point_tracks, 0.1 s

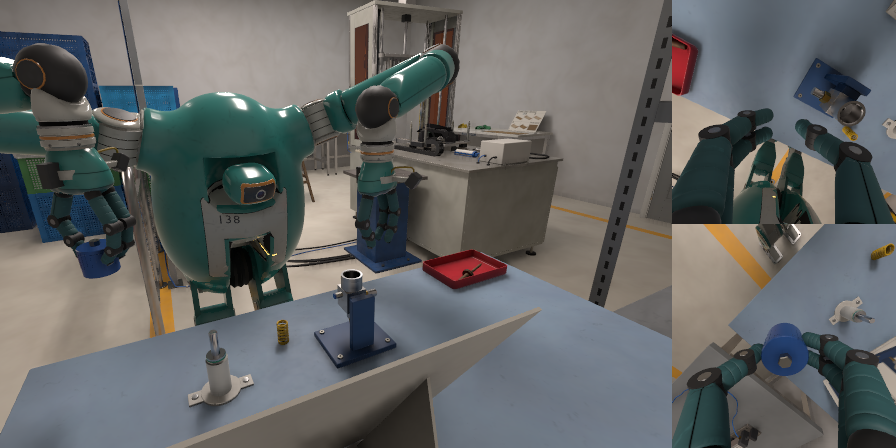R -349 37 518, 1 94 33, 97 6 -21, 39, tips 0 -29 145, 12 27 146, -12 28 147. L 79 24 680, 4 94 33, -62 28 -73, 24, tips 0 21 146, 12 -20 147, -12 -20 146. Base. Camera 424, -1 -94 -33
0: (74.9, 166.7, 0.478)
1: (79.3, 247.0, 0.525)
2: (112.8, 250.3, 0.512)
3: (0.000, -0.029, 0.145)
4: (0.012, 0.027, 0.146)
5: (-0.012, 0.028, 0.147)
10: (376.1, 173.7, 0.641)
11: (370.0, 239.4, 0.664)
12: (382.4, 232.2, 0.696)
13: (0.000, 0.021, 0.146)
14: (0.012, -0.020, 0.147)
15: (-0.012, -0.020, 0.146)
base: (0.000, 0.000, 0.000)

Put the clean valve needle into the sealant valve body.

0: (74.5, 166.5, 0.478)
1: (83.2, 247.2, 0.523)
2: (108.4, 249.6, 0.514)
3: (0.000, -0.006, 0.137)
4: (0.012, 0.010, 0.142)
5: (-0.012, 0.011, 0.141)
10: (354.1, 176.0, 0.610)
11: (347.4, 244.6, 0.634)
12: (362.7, 237.5, 0.664)
